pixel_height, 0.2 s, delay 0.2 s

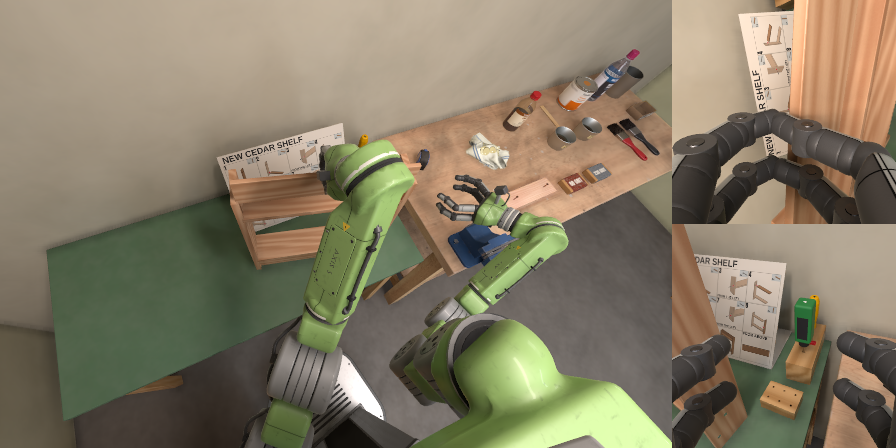R 404 698 453, -68 34 65, 69 1 72, 71, tips 18 -44 147, 18 44 147, -18 44 147, -18 -43 146. L 51 502 362, -12 79 61, 15 62 -77, 0, tips 18 -2 141, 18 -8 147, -18 -8 147, -18 -1 143. Base. Camera 1035, 10 90 43, 99 -11 0

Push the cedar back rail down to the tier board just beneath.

R449191337500500500501i500500500m500500500r500500500 L331174519500500500501t500478482i500548459m500546459r500463466 B500500500
